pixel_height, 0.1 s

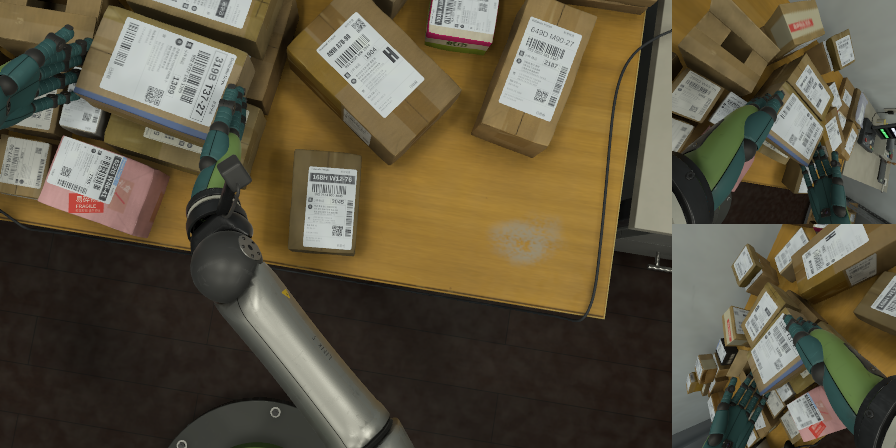R -203 825 190, -78 23 58, 57 63 53, 33, tips 56 104 75, 26 146 94, 4 157 97, -18 148 93, -40 124 84. L -282 818 217, 96 26 -12, 11 -70 -70, 32, tips 55 -104 74, 25 -145 95, 4 -156 98, -18 -147 95, -40 -123 85. Camera 1048, 0 100 8, 100 0 0

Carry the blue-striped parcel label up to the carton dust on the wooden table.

R162117250501496502485t500500500i501495504m500494507r501497503l500499501 L105094256500503497485t500499500i502505504m501505506r501502503l500500501
